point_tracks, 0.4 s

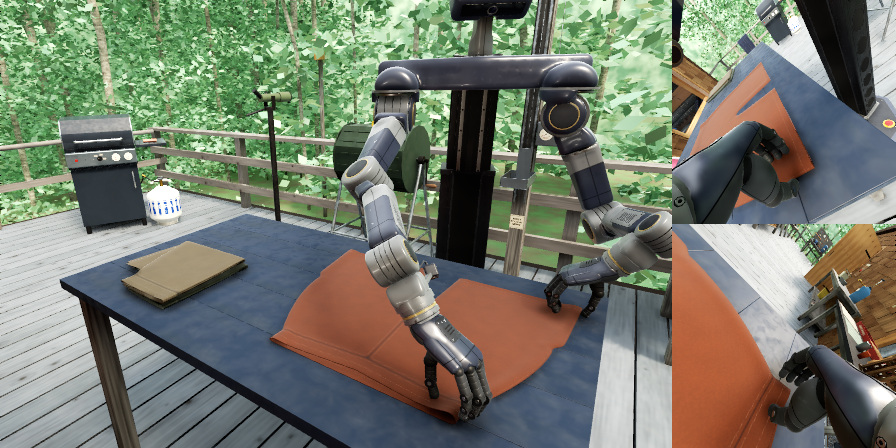R 184 276 637, -3 98 22, 81 15 -56, 41, tips 15 19 124, 21 75 125, 4 75 125, -12 76 122, -28 78 109. L 523 185 892, -1 94 35, 81 21 -54, 38, tips 15 -20 124, 21 -74 125, 4 -74 125, -12 -74 122, -27 -77 109. Base. Camera 1302, -2 -94 -33
0: (458.5, 327.7, 0.612)
1: (432.6, 389.8, 0.655)
2: (470.2, 405.0, 0.620)
3: (0.015, 0.019, 0.124)
4: (0.021, 0.075, 0.125)
5: (0.004, 0.075, 0.125)
6: (-0.012, 0.076, 0.122)
7: (-0.028, 0.078, 0.109)
10: (582.9, 257.6, 0.850)
11: (585.9, 310.8, 0.876)
12: (556.1, 302.3, 0.908)
13: (0.015, -0.020, 0.124)
14: (0.021, -0.074, 0.125)
15: (0.004, -0.074, 0.125)
16: (-0.012, -0.074, 0.122)
17: (-0.027, -0.077, 0.109)
base: (0.000, 0.000, 0.000)

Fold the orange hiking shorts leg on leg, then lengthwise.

0: (458.0, 330.3, 0.612)
1: (432.4, 392.1, 0.656)
2: (469.9, 407.4, 0.621)
4: (0.021, 0.075, 0.126)
7: (-0.027, 0.078, 0.109)
10: (582.7, 258.3, 0.850)
11: (585.5, 311.5, 0.876)
12: (556.0, 303.0, 0.908)
13: (0.015, -0.021, 0.124)
14: (0.021, -0.073, 0.125)
16: (-0.012, -0.075, 0.122)
